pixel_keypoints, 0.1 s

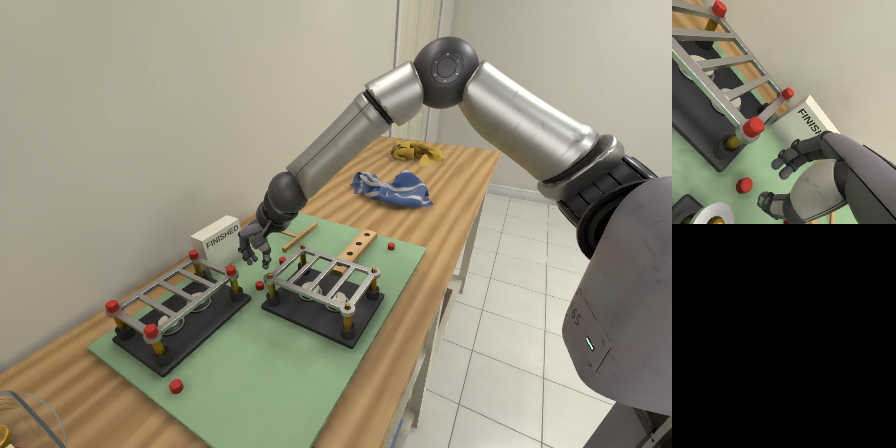R -162 78 675, 3 86 51, -84 -26 48, 25, tips 13 21 104, 20 58 106, 5 58 106, -9 34 55. Base. Camera 497, -2 -86 -51

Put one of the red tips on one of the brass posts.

R411496526429574522412562525t500500500i500501500m500500500r500500500 B500500500
